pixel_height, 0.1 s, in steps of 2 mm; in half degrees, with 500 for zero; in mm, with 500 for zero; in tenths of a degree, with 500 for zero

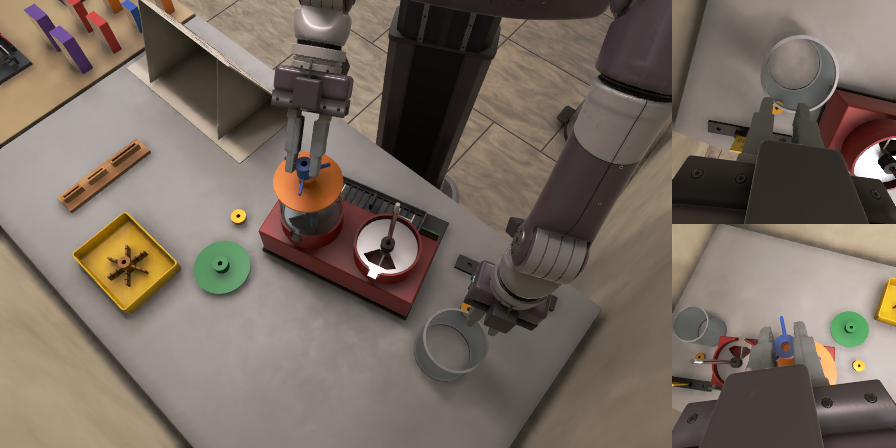R -45 529 346, -15 71 -69, -98 0 22, 22. L 222 686 170, -4 99 -10, -91 0 41, 23. Base. Camera 1667, 0 90 43, 100 0 0

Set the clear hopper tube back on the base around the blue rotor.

R343174569501484500491 L491340479509496496500 B500500500
